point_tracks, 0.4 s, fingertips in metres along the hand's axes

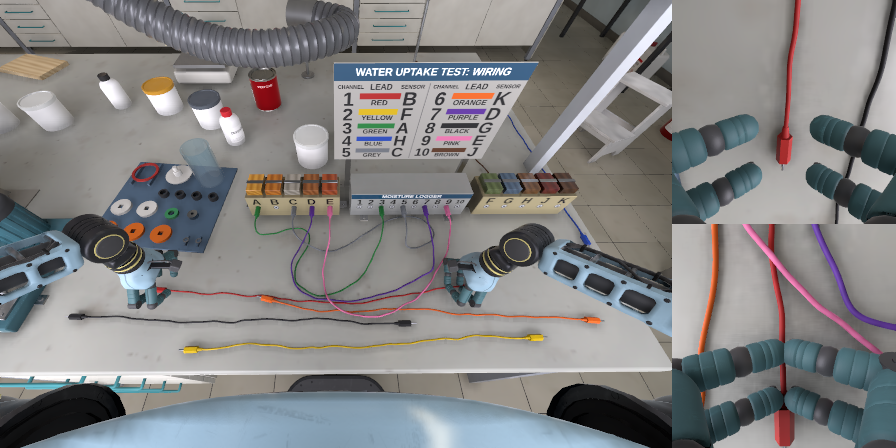R 283 158 659, -29 55 79, -5 -83 56, 0, tips 19 -6 108, 19 6 108, -19 8 109, -19 -8 109. L -403 146 633, 0 55 83, -1 83 -55, 29, tips 19 22 109, 19 -23 109, -19 -22 109, -19 22 109. Base. Head 0 56. Camera 644, 0 -56 -83
0: (485.0, 266.5, 0.564)
1: (450.6, 290.7, 0.653)
2: (448.3, 282.9, 0.664)
3 thumb: (0.019, -0.006, 0.108)
4 index: (0.019, 0.006, 0.108)
5 middle: (-0.019, 0.008, 0.109)
6 ring: (-0.019, -0.008, 0.109)
10: (133.5, 262.9, 0.533)
11: (161.5, 294.6, 0.619)
12: (169.1, 274.8, 0.646)
13 thumb: (0.019, 0.022, 0.109)
14 index: (0.019, -0.023, 0.109)
15 middle: (-0.019, -0.022, 0.109)
16 ring: (-0.019, 0.022, 0.109)
base: (0.000, 0.000, 0.000)
head: (0.001, 0.981)

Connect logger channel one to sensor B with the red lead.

0: (486.4, 268.3, 0.572)
1: (453.1, 294.8, 0.657)
2: (449.1, 281.2, 0.676)
3 thumb: (0.019, -0.018, 0.110)
4 index: (0.019, 0.018, 0.109)
5 middle: (-0.019, 0.018, 0.109)
6 ring: (-0.019, -0.018, 0.109)
10: (137.2, 262.7, 0.533)
11: (164.8, 294.5, 0.619)
12: (172.2, 274.8, 0.646)
14 index: (0.019, -0.022, 0.109)
16 ring: (-0.019, 0.023, 0.109)
head: (0.003, 0.979)
